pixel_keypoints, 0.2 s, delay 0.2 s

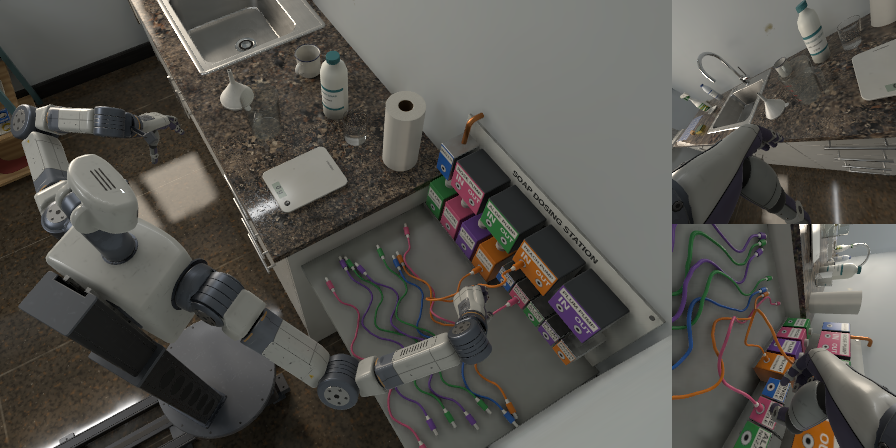R 364 206 1237, 71 14 69, -40 -73 56, 16, tips 15 25 124, 15 68 125, 6 43 74, -10 40 66, -21 39 62. L -480 -225 1425, 4 50 87, -47 78 -42, 96, tips 15 12 123, 21 -106 124, 4 -106 125, -13 -107 122, -28 -104 102. Base. Camera 1375, -4 -50 -87

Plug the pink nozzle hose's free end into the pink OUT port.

R602596453623622466619597465t500500500i500500500m500500500r500500500l500500498 L317338500 B500500500
